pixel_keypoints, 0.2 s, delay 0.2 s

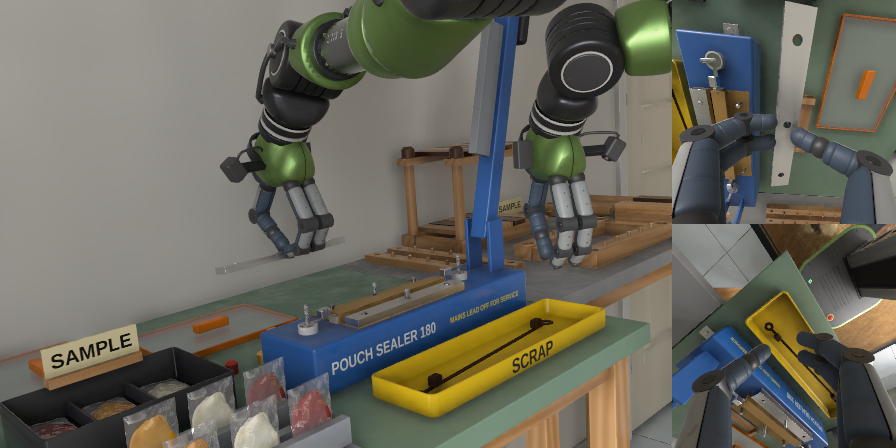R 259 31 823, 9 98 17, 20 15 -97, 28, tips 0 -23 145, 12 22 146, -12 22 146. L -55 37 847, 9 98 17, -66 -7 75, 13, tips 0 15 127, 12 -15 131, -12 -15 131. Base. Camera 292, -9 -98 -17

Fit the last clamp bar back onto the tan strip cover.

R714385500706531502729544497t500500500i500500500m500500500 L451398500454544492468546508t500485489i500511494m500511494 B500500500
